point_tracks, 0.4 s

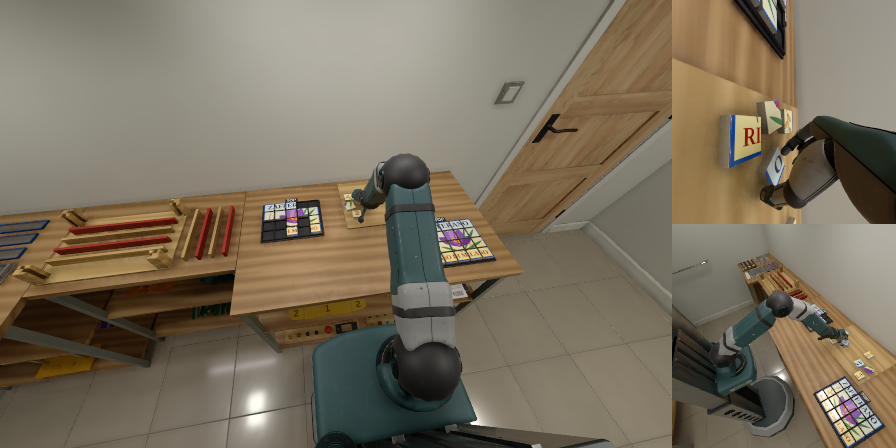R 135 -100 1065, 44 22 87, -65 -59 48, 33, tips 15 13 125, 15 80 126, 6 43 73. Base. Head -8 51. Camera 796, 0 -63 -78
0: (354.6, 192.8, 0.960)
1: (368.2, 204.6, 1.052)
2: (360.0, 198.3, 1.077)
3: (0.015, 0.013, 0.125)
4: (0.015, 0.080, 0.126)
5: (0.006, 0.043, 0.073)
base: (0.000, 0.000, 0.000)
head: (-0.141, 0.891)

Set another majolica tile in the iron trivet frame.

0: (359.7, 184.8, 0.943)
1: (367.5, 202.8, 1.037)
2: (361.8, 194.2, 1.062)
4: (0.016, 0.081, 0.126)
5: (0.007, 0.043, 0.074)
head: (-0.141, 0.890)
